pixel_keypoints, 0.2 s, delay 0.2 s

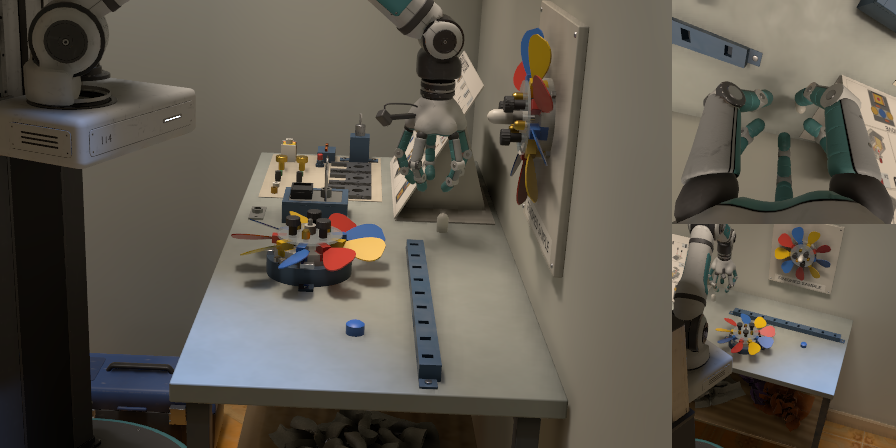R 171 -81 1877, -2 93 36, 57 -28 77, 53, tips 0 -35 146, 33 -11 146, 21 28 147, -20 28 147, -33 -11 147. Camera 614, 3 -95 -31

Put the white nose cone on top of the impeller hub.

R607364517600470513606448521t500500500i500499500m499500500r501499500l500501500
